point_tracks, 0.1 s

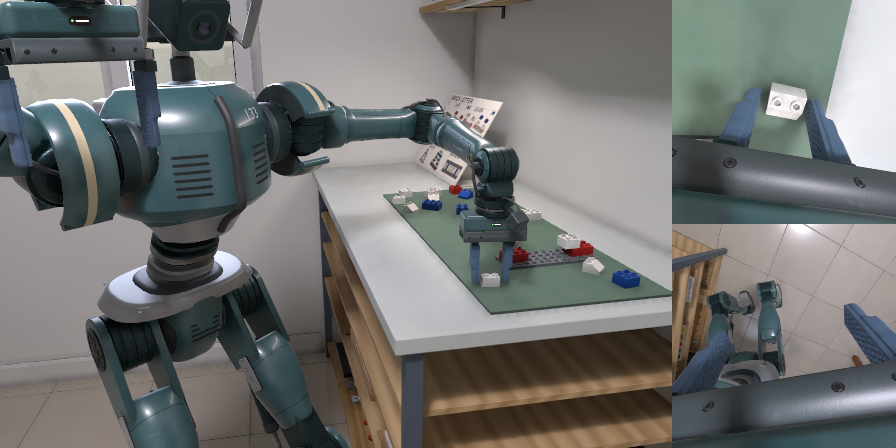R -232 -77 495, 4 95 31, -69 25 -68, 110. L 288 95 976, 4 95 31, -100 3 4, 45. Base. Camera 1266, -4 -95 -31
0: (65.4, 5.5, 0.458)
1: (153.8, 133.0, 0.539)
2: (14.1, 152.5, 0.451)
10: (492.3, 212.2, 0.939)
11: (471.4, 274.0, 0.977)
12: (506.4, 273.2, 0.975)
base: (0.000, 0.000, 0.000)

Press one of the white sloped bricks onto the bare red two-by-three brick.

0: (65.5, 5.9, 0.458)
1: (153.9, 133.3, 0.539)
2: (14.3, 152.9, 0.452)
10: (492.3, 213.3, 0.939)
11: (471.3, 275.0, 0.978)
12: (506.3, 274.2, 0.975)
